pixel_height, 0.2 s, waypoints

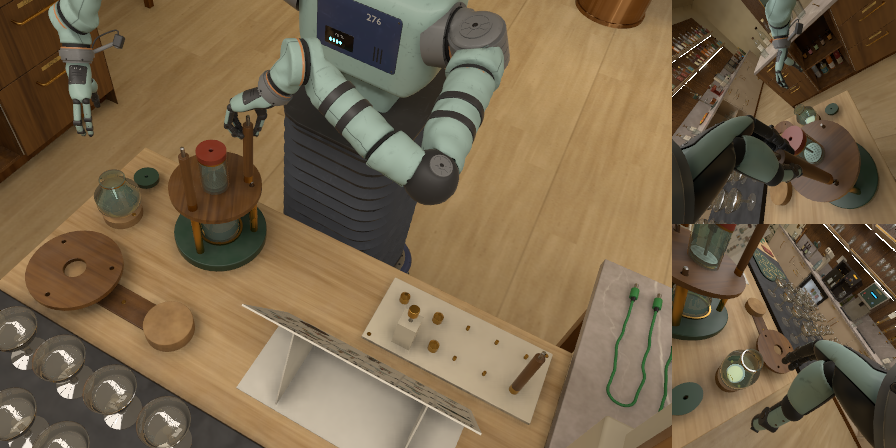R -448 883 938, 0 100 0, 3 0 -100, 75, tips 13 -4 104, 18 83 106, 3 83 105. L -106 785 821, 0 100 1, 100 0 3, 13, tips 14 -25 105, 18 -51 105, 4 -51 105. Base. Camera 1115, 6 79 61, 100 -8 0

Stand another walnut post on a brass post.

R091116232500500500501t500500500m500500500 L247131328500500500487t500486496i500506498m500505498 B500500500
